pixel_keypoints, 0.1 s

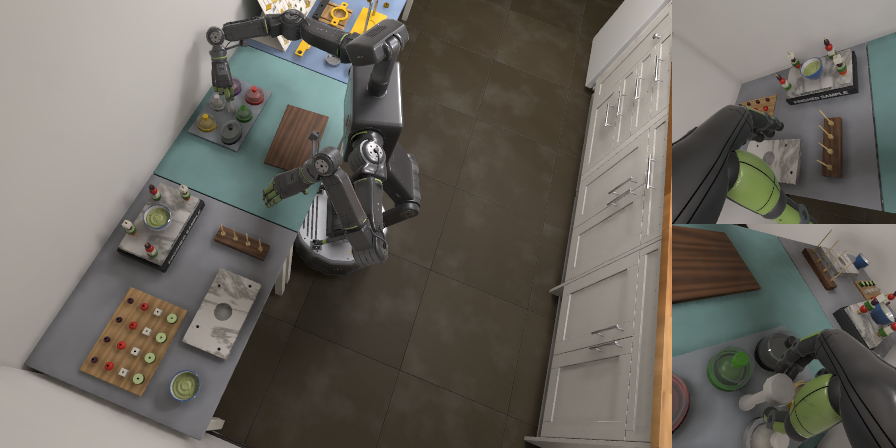R -433 -529 1797, -11 41 91, 23 90 -38, 38, tips 15 20 124, 23 73 125, 6 73 125, -10 41 66, -21 39 60. L -152 -93 1353, -12 40 91, 98 -11 18, 96, tips 15 12 123, 21 -106 124, 4 -106 125, -13 -107 122, -28 -104 102. Base. Camera 1593, 12 -41 -91

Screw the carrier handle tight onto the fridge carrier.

R389272500392297499394311502t500500500i500500500m500501500r500500500l500500500 L450424500468450500431456500 B500500500
